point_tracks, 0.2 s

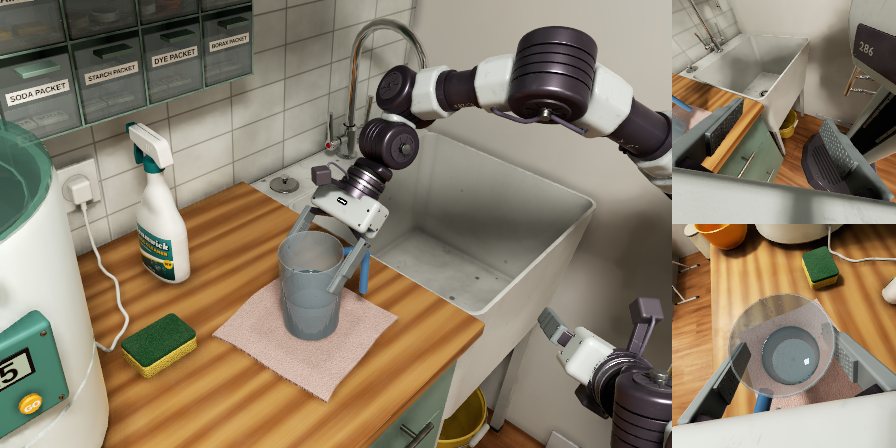R -39 69 931, -53 85 -1, -72 -44 54, 97. L 317 150 775, 13 -12 98, 84 53 -4, 104. Camera 1048, 7 -82 -58
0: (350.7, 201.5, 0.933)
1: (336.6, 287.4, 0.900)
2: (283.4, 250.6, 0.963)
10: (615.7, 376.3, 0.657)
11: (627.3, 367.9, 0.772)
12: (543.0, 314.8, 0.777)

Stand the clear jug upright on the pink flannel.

0: (350.9, 204.0, 0.935)
1: (335.8, 289.1, 0.903)
2: (284.5, 253.4, 0.964)
10: (616.4, 376.3, 0.656)
11: (627.8, 368.0, 0.772)
12: (543.5, 314.8, 0.777)
